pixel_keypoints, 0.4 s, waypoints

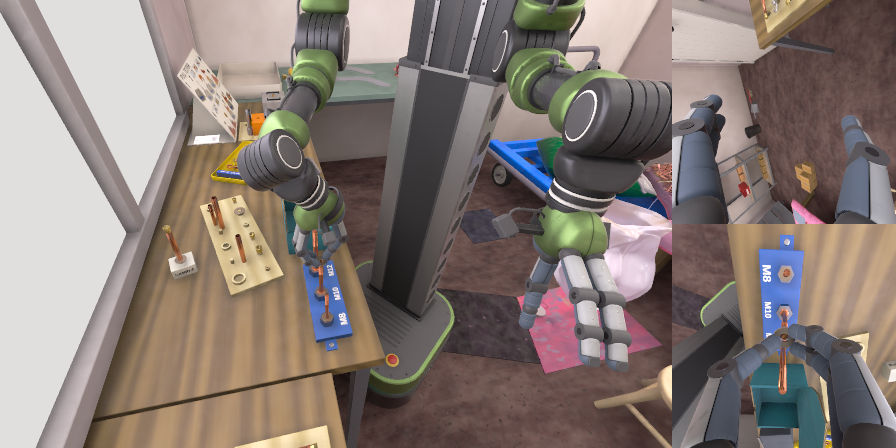R -30 62 624, -1 75 66, -94 21 -26, 8, tips 0 -12 145, 12 13 147, -12 13 147. L 256 124 364, -14 99 -7, 12 8 99, 126, tips 0 75 145, 12 -74 147, -12 -74 147. Base. Camera 601, 1 -76 -65

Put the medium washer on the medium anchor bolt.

R483499546489563539479567542t500503499i500498499m500497499 L729506500 B500500500
